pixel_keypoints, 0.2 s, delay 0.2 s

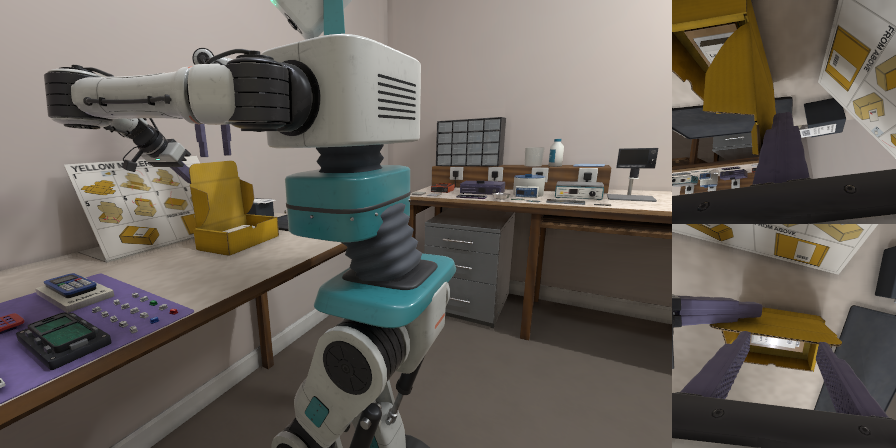R -368 -220 1061, 4 97 24, 49 -23 84, 80. L -410 -113 1048, 38 53 76, -87 -8 49, 0. Base. Camera 300, -4 -97 -23

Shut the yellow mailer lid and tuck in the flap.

R375340504367402504392399504 L336404500
